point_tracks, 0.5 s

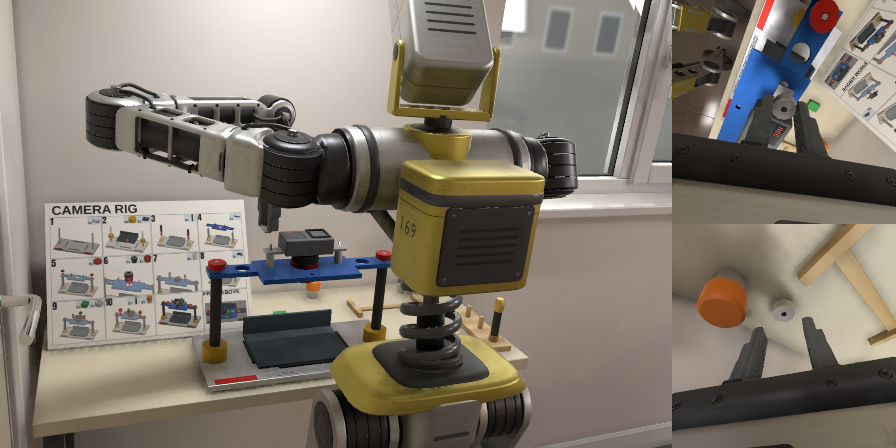R 181 138 1665, -41 84 36, -25 28 -93, 40. L -129 -3 1199, -8 95 30, -59 -29 76, 24. Base. Camera 668, 8 -95 -30
0: (423.6, 237.2, 1.623)
1: (404.6, 270.8, 1.693)
2: (401.4, 278.8, 1.637)
10: (270.8, 159.9, 1.163)
11: (261.7, 218.1, 1.215)
12: (273.3, 224.7, 1.182)
base: (0.000, 0.000, 0.000)

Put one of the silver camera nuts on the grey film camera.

0: (423.6, 237.2, 1.623)
1: (404.7, 270.8, 1.694)
2: (401.4, 278.8, 1.637)
10: (273.3, 170.7, 1.173)
11: (266.1, 228.7, 1.223)
12: (274.9, 233.9, 1.197)
